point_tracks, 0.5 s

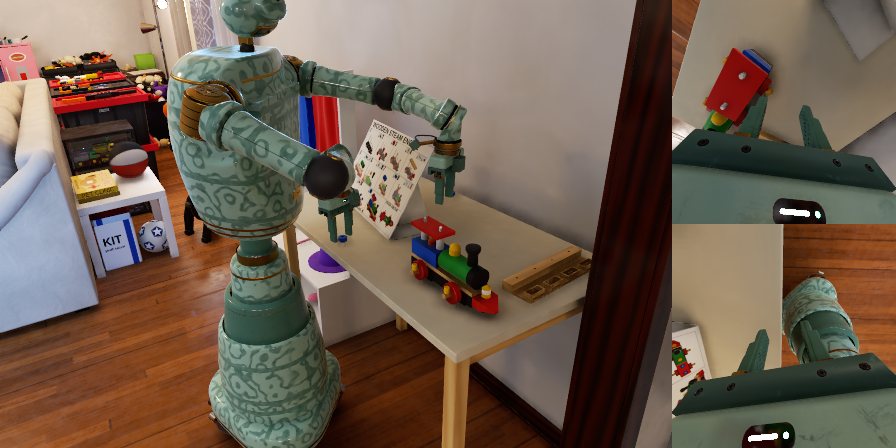R 15 28 1399, 7 91 42, -73 33 -60, 45. L 284 -74 1334, 4 90 44, 60 -37 71, 46. Base. Camera 711, -6 -90 -43
0: (337.5, 192.5, 1.349)
1: (348.8, 229.1, 1.419)
2: (331.6, 237.2, 1.380)
10: (445.9, 151.0, 1.281)
11: (448.9, 190.8, 1.357)
12: (437.5, 199.2, 1.310)
base: (0.000, 0.000, 0.000)

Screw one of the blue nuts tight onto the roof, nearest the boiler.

0: (337.6, 188.0, 1.472)
1: (346.1, 221.0, 1.547)
2: (334.6, 229.7, 1.499)
10: (461.0, 144.8, 1.411)
11: (451.1, 181.9, 1.488)
12: (461.9, 189.5, 1.430)
